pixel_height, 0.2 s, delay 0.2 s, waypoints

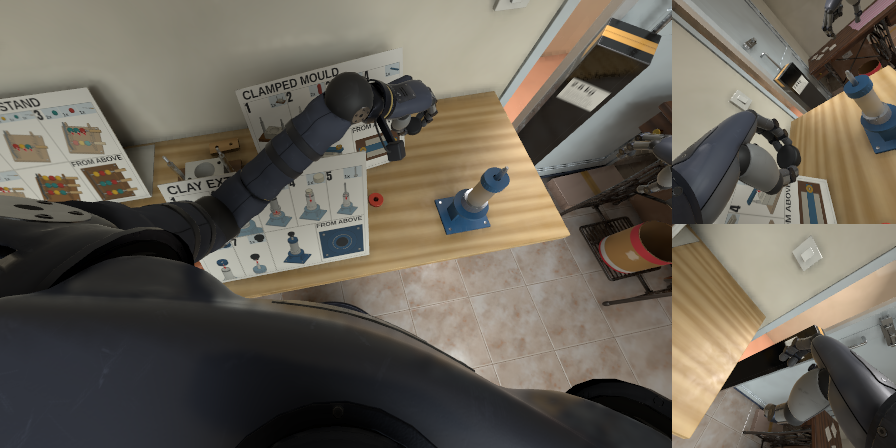R 628 516 329, 22 94 24, -23 -19 96, 65, tips 15 7 124, 24 87 125, 6 87 126, -10 40 66, -21 39 60. L 160 480 418, 24 94 26, -84 33 -43, 28, tips 15 -26 124, 23 -68 125, 5 -69 125, -10 -43 56, -22 -42 51. Base. Head 18 68. Camera 759, 0 93 37, 100 0 0

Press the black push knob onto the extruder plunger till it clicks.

R635169244500501500499t500499500i500500500m501501500r500500500l500500499 L474139281488510508485t503470489i498516495m500515494r500501500l501501501 B500500500 E500498
